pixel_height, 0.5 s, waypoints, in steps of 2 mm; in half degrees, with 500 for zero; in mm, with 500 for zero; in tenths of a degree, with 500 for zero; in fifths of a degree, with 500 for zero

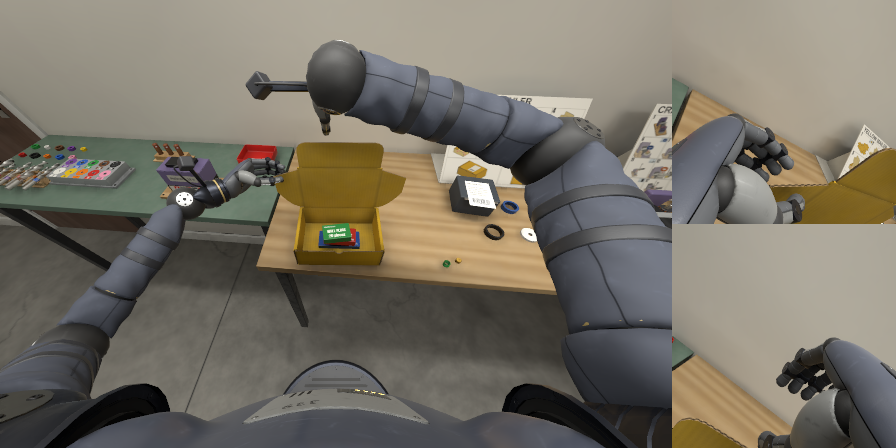R -22 238 477, -2 91 42, -4 -42 91, 47, tips 15 16 124, 21 77 125, 4 78 125, -12 78 122, -27 81 109. L -149 383 463, 99 16 6, 6 3 -100, 27, tips 16 -28 123, 21 -68 125, 4 -71 125, -12 -69 122, -28 -71 109. Base. Head 0 52. Camera 1447, 0 79 61, 100 0 0

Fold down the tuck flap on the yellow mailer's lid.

R319110602490506500501t500500500i500500501m500500499r500500500l500501500 L302176528495499498492t499498501i500506501m500508501r500507500l500507500 B500500500
